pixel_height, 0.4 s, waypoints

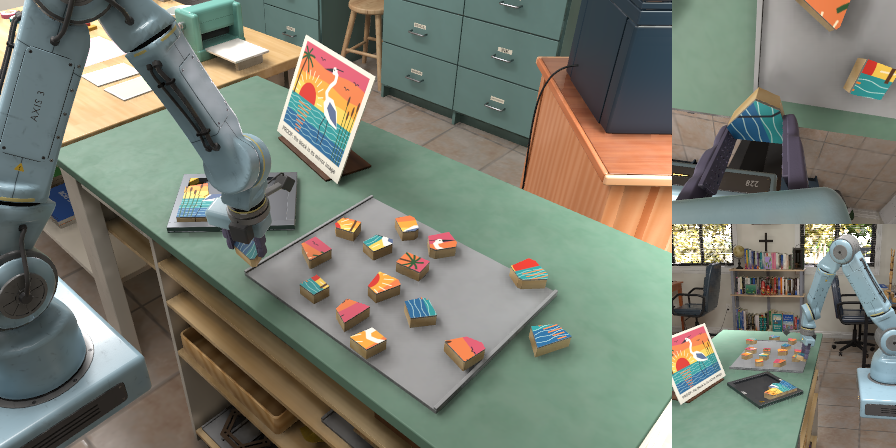R -138 669 846, 7 98 16, 92 0 -40, 48. Base. Camera 754, 0 59 81, 100 1 0

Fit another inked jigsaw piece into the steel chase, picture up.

R250224085494430500492 B500500500
